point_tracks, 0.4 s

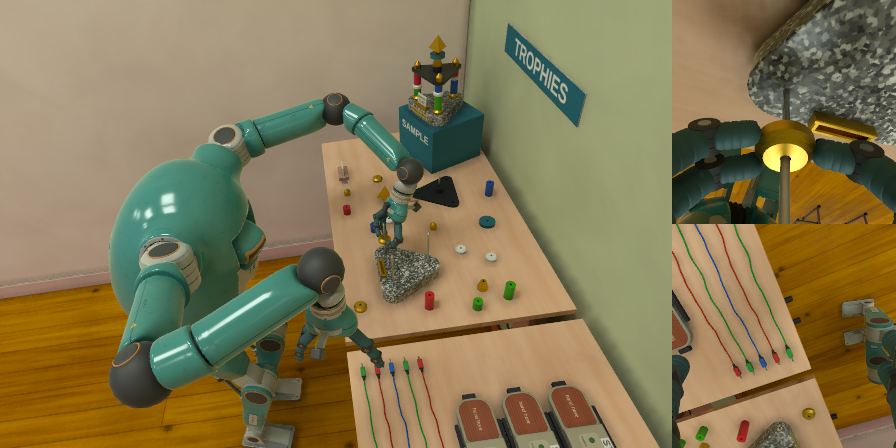R 5 242 857, 12 73 67, -96 -7 25, 126, tips 0 -75 146, 12 74 147, -12 74 147. L 142 48 1370, -24 81 54, 36 59 -72, 30, tips 0 25 130, 12 -22 130, -12 -21 130. Base. Camera 1056, -11 -74 -66
0: (329.5, 315.1, 0.777)
1: (376.9, 360.0, 0.838)
2: (300.4, 348.6, 0.875)
3: (0.000, -0.075, 0.146)
4: (0.012, 0.074, 0.147)
5: (-0.012, 0.074, 0.147)
10: (395.8, 205.8, 1.305)
11: (386.8, 244.6, 1.352)
12: (379.4, 234.3, 1.388)
13: (0.000, 0.025, 0.130)
14: (0.012, -0.022, 0.130)
15: (-0.012, -0.021, 0.130)
base: (0.000, 0.000, 0.000)

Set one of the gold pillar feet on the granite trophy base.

0: (329.7, 315.1, 0.776)
1: (377.1, 360.0, 0.838)
2: (300.5, 348.6, 0.875)
10: (397.8, 218.3, 1.340)
11: (386.1, 254.2, 1.389)
12: (381.0, 246.9, 1.415)
13: (0.000, 0.017, 0.127)
14: (0.012, -0.014, 0.127)
15: (-0.012, -0.014, 0.127)
